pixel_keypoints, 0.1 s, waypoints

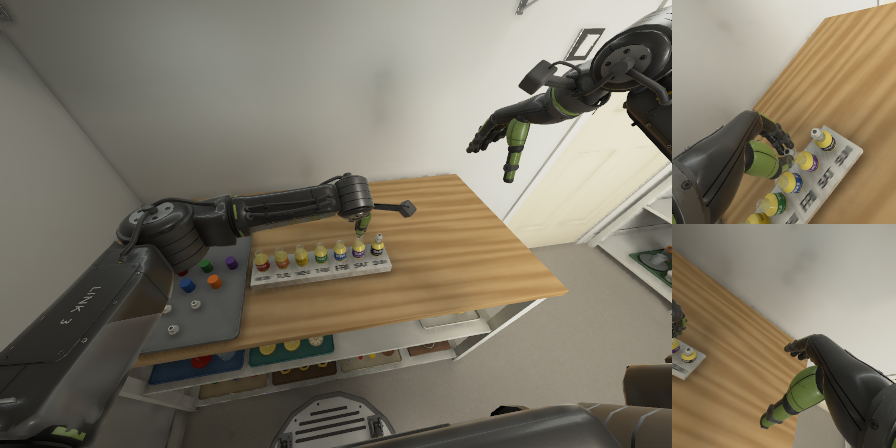R 318 -131 464, 0 70 71, -15 -70 69, 96, tips 15 -12 123, 21 106 124, 4 106 125, -13 107 122, -28 104 102. L 66 18 608, 0 70 72, -20 70 -68, 5, tips 15 -37 125, 24 -58 126, 6 -56 124, -10 -42 58, -21 -41 53. Base. Camera 1359, 0 -70 -71

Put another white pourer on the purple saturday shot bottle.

R686309501671428501635385501 L526467523522520525523513515t501499499i499503499m501499501r500500504l500501502 B500500500
